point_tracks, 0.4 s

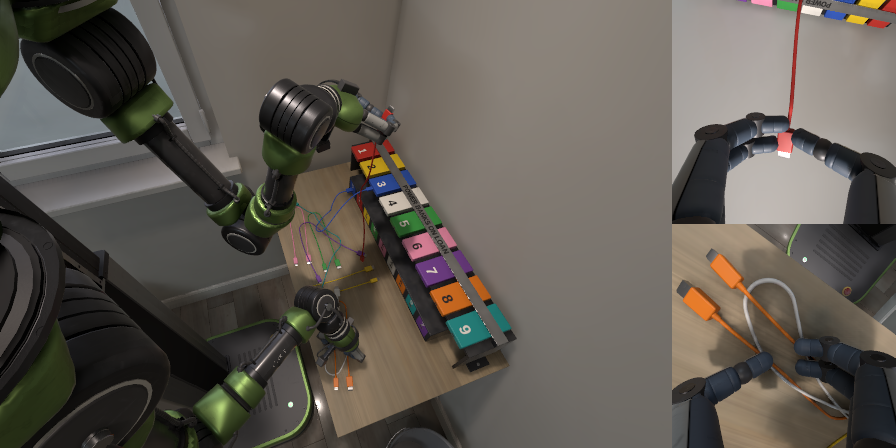R 13 337 869, -1 58 82, -83 -46 32, 20, tips 0 -19 130, 12 18 131, -12 18 131. L 95 -191 599, 79 1 62, -40 -75 53, 6, tips 0 16 127, 12 -4 131, -12 -12 131. Base. Camera 910, 1 -58 -82
0: (340.6, 334.4, 0.771)
1: (345.8, 351.8, 0.863)
2: (333.6, 343.3, 0.875)
3: (0.000, -0.019, 0.130)
4: (0.012, 0.018, 0.131)
5: (-0.012, 0.018, 0.131)
10: (335.6, 105.3, 0.525)
11: (382.7, 116.6, 0.606)
12: (389.6, 124.9, 0.592)
13: (0.000, 0.016, 0.127)
14: (0.012, -0.004, 0.131)
15: (-0.012, -0.012, 0.131)
base: (0.000, 0.000, 0.000)

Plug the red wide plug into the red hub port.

0: (340.6, 334.7, 0.773)
1: (346.0, 352.2, 0.864)
2: (333.2, 343.3, 0.877)
3: (0.000, -0.020, 0.131)
10: (335.8, 105.3, 0.526)
11: (383.7, 117.6, 0.605)
12: (388.8, 123.9, 0.594)
13: (0.000, 0.009, 0.125)
14: (0.012, 0.003, 0.126)
15: (-0.012, -0.005, 0.127)
